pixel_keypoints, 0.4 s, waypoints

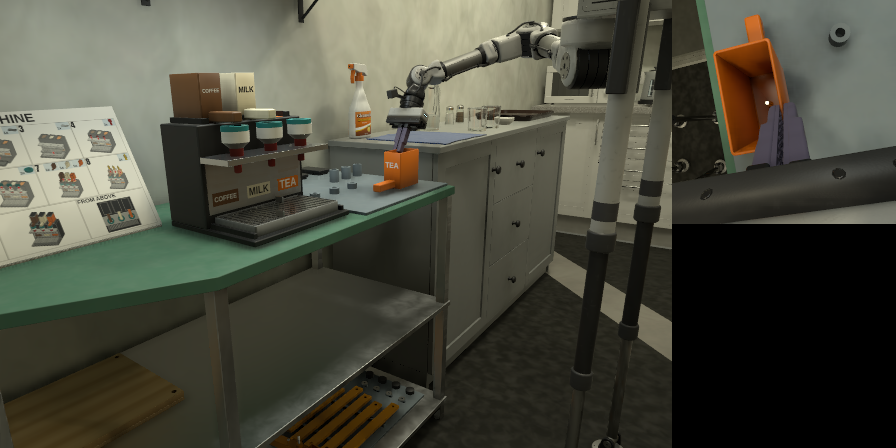R 181 -217 1443, -29 95 -15, -78 -15 61, 2. Base. Camera 1103, -3 -96 -27

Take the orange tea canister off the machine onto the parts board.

R578301491568358493565358489
